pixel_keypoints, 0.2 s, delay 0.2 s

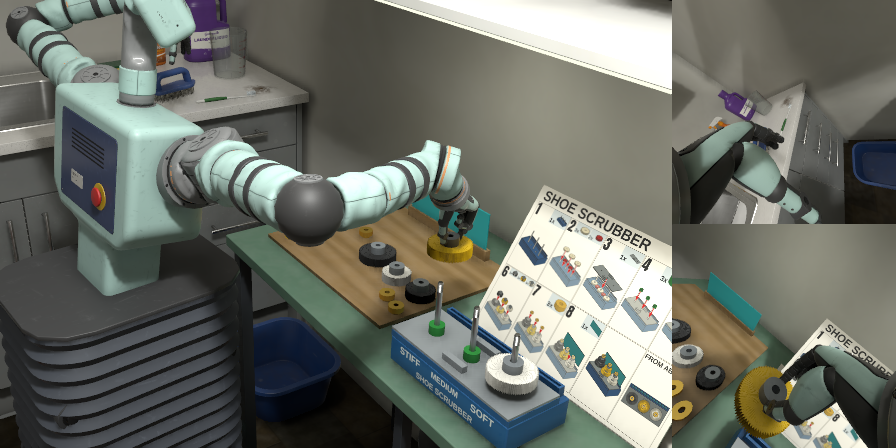R 207 22 1419, -13 80 58, 81 -26 53, 15, tips 13 19 104, 12 56 105, 5 38 53. L -381 -410 1954, -2 89 45, -19 44 -88, 81, tips 13 10 103, 18 -89 104, 3 -90 105. Base. Camera 862, 2 -89 -45

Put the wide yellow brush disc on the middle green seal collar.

R646455419624548424633543420t502520494i503481493m500500500 L340173500336256500351240500 B500500500
